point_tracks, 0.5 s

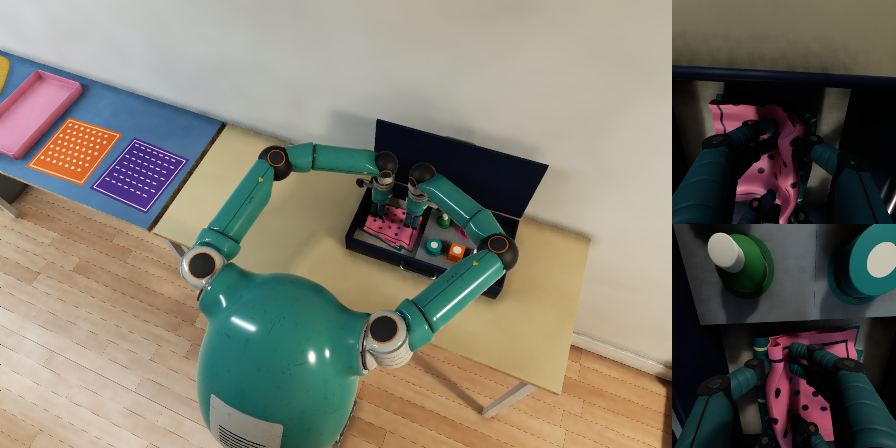R 243 -13 1481, 5 50 87, -37 81 -45, 12, tips 0 -16 144, 12 13 146, -12 13 146. L 144 -46 1505, 4 50 87, 38 -81 45, 13, tips 0 16 145, 12 -15 146, -12 -14 146. Base. Camera 1329, -4 -50 -87
0: (416.8, 198.1, 1.377)
1: (414.3, 214.7, 1.488)
2: (411.2, 223.0, 1.474)
3: (0.000, -0.016, 0.144)
4: (0.012, 0.013, 0.146)
5: (-0.012, 0.013, 0.146)
10: (382.2, 187.1, 1.401)
11: (382.3, 204.3, 1.512)
12: (378.8, 212.7, 1.498)
13: (0.000, 0.016, 0.145)
14: (0.012, -0.015, 0.146)
15: (-0.012, -0.014, 0.146)
base: (0.000, 0.000, 0.000)

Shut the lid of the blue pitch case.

0: (418.8, 189.4, 1.336)
1: (417.0, 204.7, 1.452)
2: (412.0, 218.2, 1.429)
3: (0.000, -0.024, 0.146)
4: (0.012, 0.024, 0.147)
5: (-0.012, 0.023, 0.147)
10: (382.7, 178.9, 1.365)
11: (383.7, 195.0, 1.480)
12: (378.3, 207.8, 1.457)
13: (0.000, 0.024, 0.145)
14: (0.012, -0.023, 0.147)
15: (-0.012, -0.023, 0.146)
